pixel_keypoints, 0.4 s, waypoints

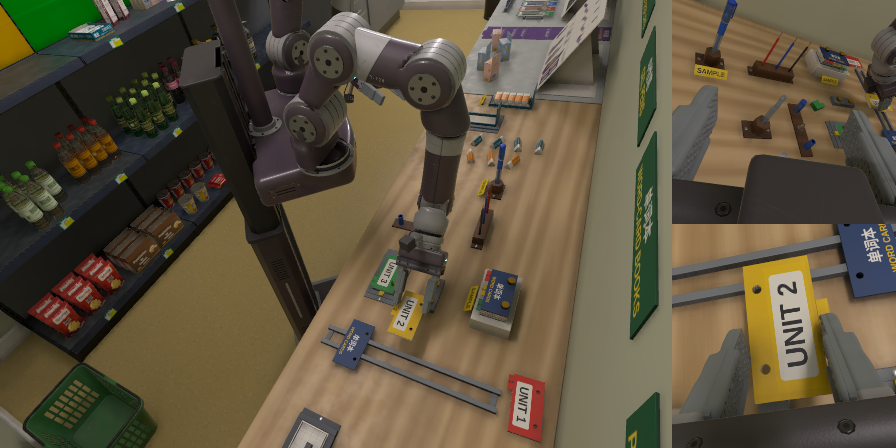R 163 168 842, -20 97 10, -87 -23 43, 53. L 157 -356 1096, 63 67 -39, -72 33 -61, 94. Base. Camera 813, -17 -69 -71

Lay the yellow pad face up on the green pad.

R570479599572558601545548594 L527275500 B500500500
